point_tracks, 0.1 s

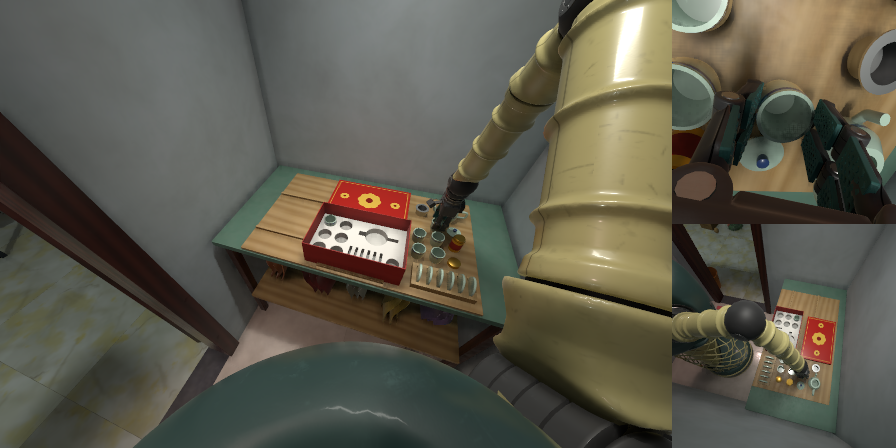R 427 -11 923, 7 53 85, 30 -82 49, 48. Base. Head -14 47. Camera 732, 0 -69 -73
0: (449.3, 202.5, 0.822)
1: (438.0, 227.1, 0.907)
2: (439.2, 213.6, 0.940)
base: (0.000, 0.000, 0.000)
head: (-0.249, 0.813)

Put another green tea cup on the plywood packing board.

0: (448.8, 203.4, 0.824)
1: (437.7, 226.9, 0.911)
2: (438.7, 215.2, 0.940)
head: (-0.246, 0.813)
